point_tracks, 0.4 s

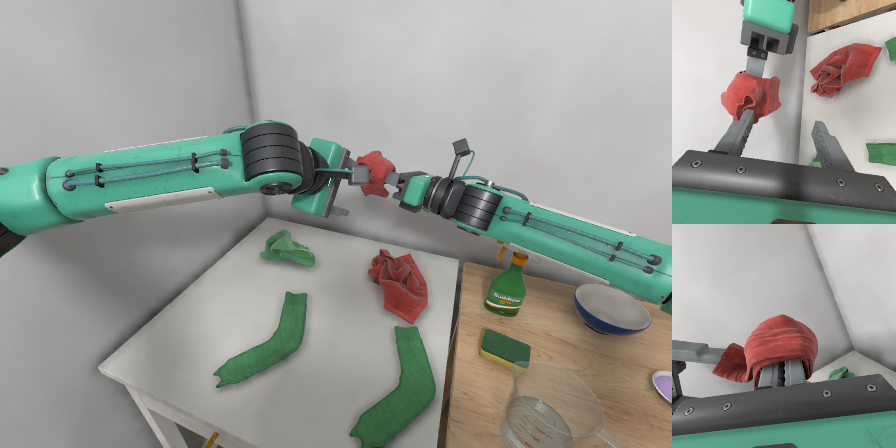R 76 -106 635, -81 -39 44, 53 -17 83, 4. L 24 -62 576, 50 10 86, -32 94 8, 70. Base. Head 12 32. Camera 1403, 0 -85 -53
0: (428.8, 190.7, 0.582)
1: (370.0, 170.4, 0.625)
2: (375.2, 170.0, 0.645)
10: (311.1, 174.0, 0.472)
11: (340.0, 212.4, 0.579)
12: (356.1, 165.6, 0.572)
base: (0.000, 0.000, 0.000)
head: (0.210, 0.559)

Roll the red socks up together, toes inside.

0: (431.0, 187.8, 0.589)
1: (373.1, 167.4, 0.633)
2: (377.8, 168.6, 0.654)
